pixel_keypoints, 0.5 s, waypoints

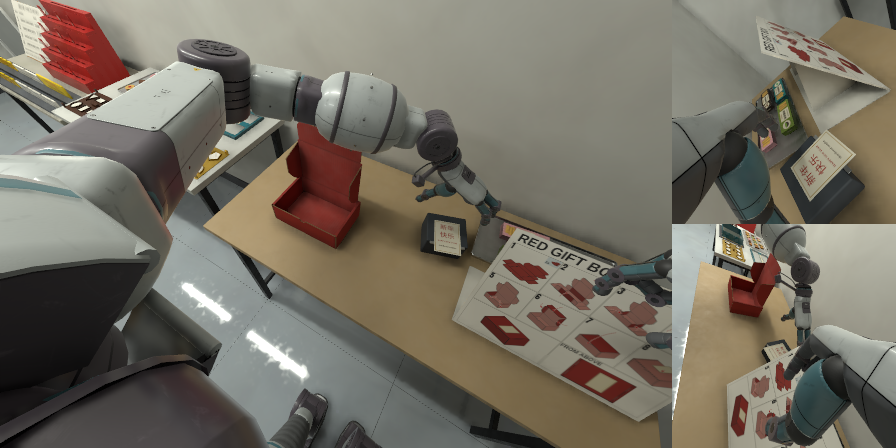R 448 132 378, -1 58 82, -40 -75 53, 39, tips 21 17 153, 22 99 155, 8 54 93. L 326 -40 707, 7 42 91, -91 -34 23, 119, tips 22 32 141, 30 -146 142, 6 -147 143. Base. Camera 720, 0 -58 -82

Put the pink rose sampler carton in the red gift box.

R880582497817659495774600501t500500500i500500500m500500500 L676440535629456536679481535t500499500i500499500m500500500 B500500500
